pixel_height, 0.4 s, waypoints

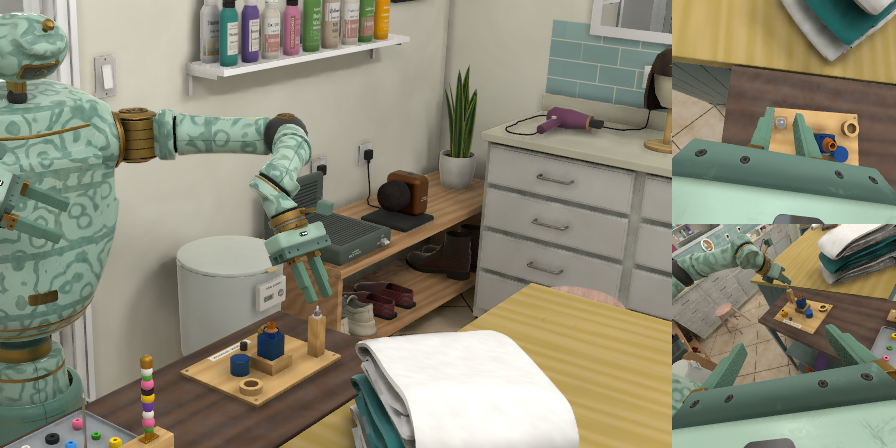R -445 552 1558, 89 43 18, 15 12 -98, 110. L -7 695 1616, 41 82 -39, -69 0 -72, 27. Camera 822, 1 33 94, 100 -4 0

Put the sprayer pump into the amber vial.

R057218270500500500500 L317296121500500500500
